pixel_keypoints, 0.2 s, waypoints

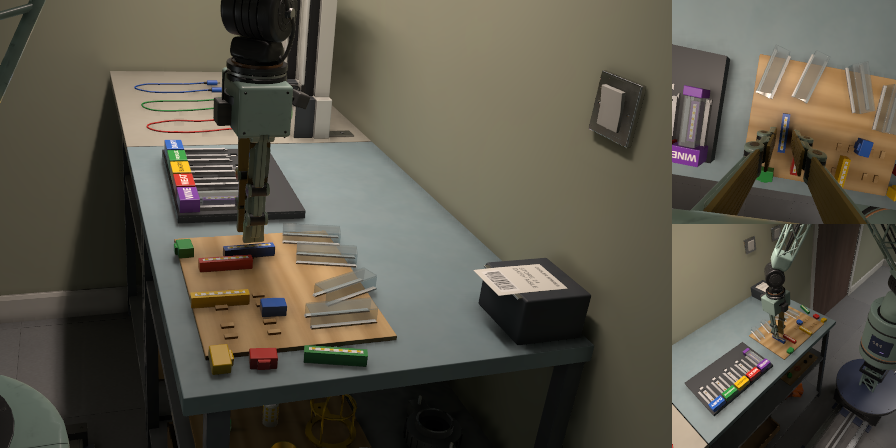R -138 -2 1207, -9 91 42, 34 42 -84, 30. Base. Camera 1438, 9 -91 -41

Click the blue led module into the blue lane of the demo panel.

R417398502411492501417511501 B500500500
